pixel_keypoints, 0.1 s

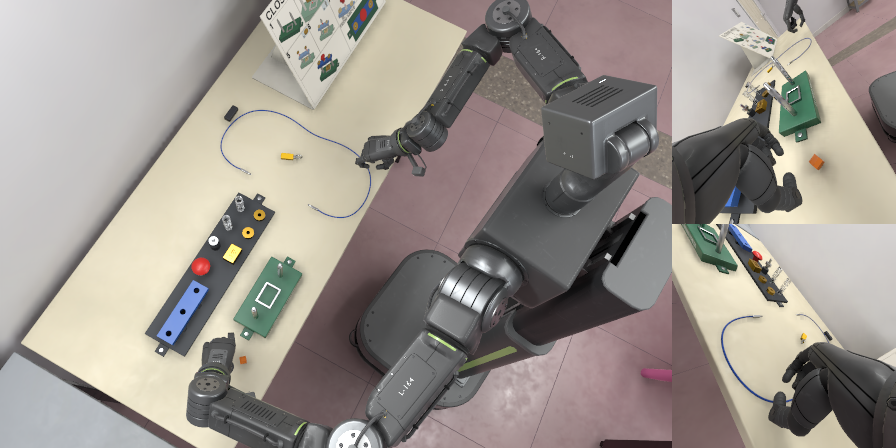R 90 -140 1391, -8 34 94, -99 -10 -5, 7, tips 14 26 91, 15 53 92, 5 37 62, -8 34 56, -18 33 50. L -229 287 1207, -7 34 94, -5 94 -34, 15, tips 14 -20 90, 14 -58 91, 6 -37 62, -8 -34 56, -18 -33 50. Base. Camera 1292, 8 -35 -94

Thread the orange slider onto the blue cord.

R541390508540424507527423507t500500500i500500500m500500500r499500500l500501499 L393688511398711510398686510t500500500i500500500m500501500r501500500l500500500
